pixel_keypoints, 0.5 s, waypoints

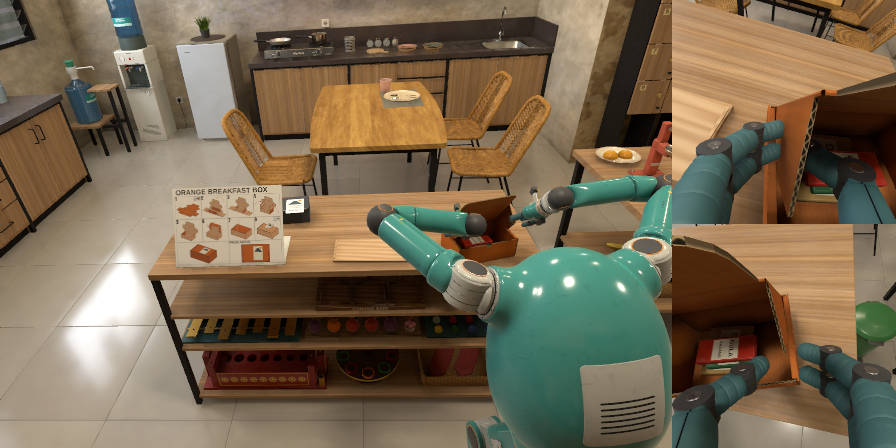R 645 -9 1540, -14 29 94, 98 -5 17, 26, tips 0 -22 146, 12 20 147, -12 21 147. L 428 19 1583, 0 6 100, 97 -23 1, 0, tips 0 7 144, 12 -6 145, -12 -8 146. Base. Camera 1813, -6 -84 -54

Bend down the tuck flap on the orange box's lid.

R721450502687480484705474502t500481500i500520500m500519500 L626504503619506503613508502t500476485i500522489m500517491 B500500500
